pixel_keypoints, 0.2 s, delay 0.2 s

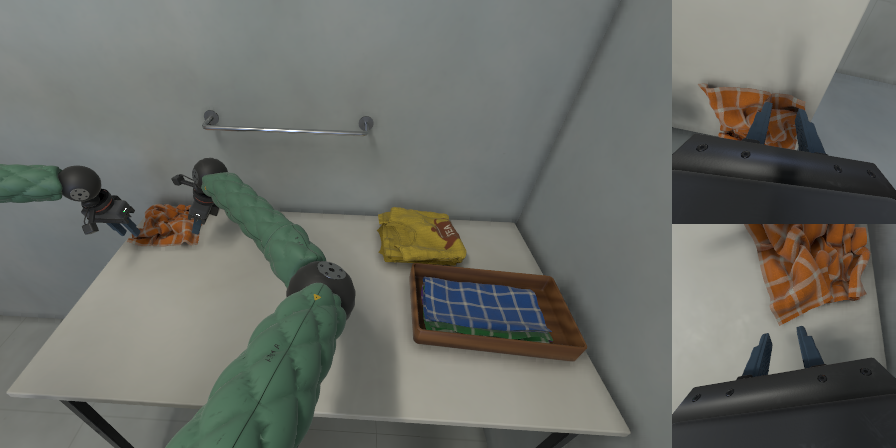R -414 3 1019, -41 63 65, 5 -70 71, 36. L -612 22 996, 8 58 81, -99 -3 13, 34. Base. Camera 745, 2 -77 -64

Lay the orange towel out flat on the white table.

R362460519353510518359490517 L263474519280510516297511518 B500500500
